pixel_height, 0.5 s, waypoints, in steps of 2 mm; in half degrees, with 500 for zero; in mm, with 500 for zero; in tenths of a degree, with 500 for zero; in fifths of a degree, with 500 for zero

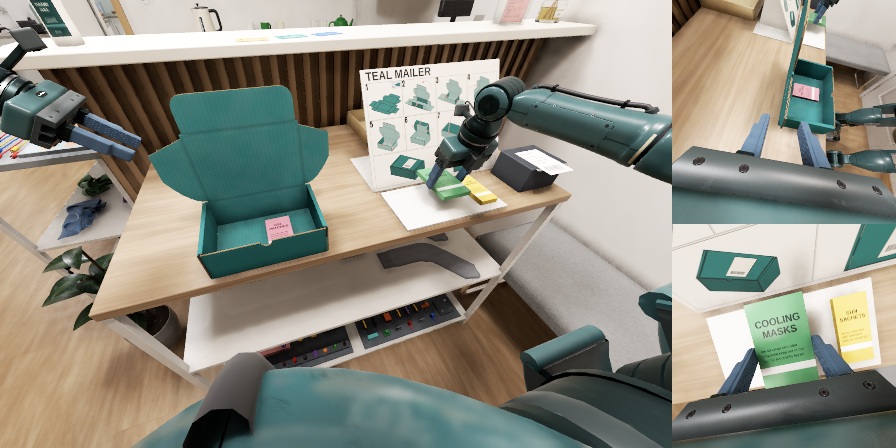R 269 347 515, -8 97 25, 95 0 30, 74. L -359 202 402, 70 67 23, 31 1 -95, 40. Base. Head -18 44. Camera 1237, 0 69 72, 100 0 0

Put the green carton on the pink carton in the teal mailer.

R381181464500500500494 L127146517 B500500500
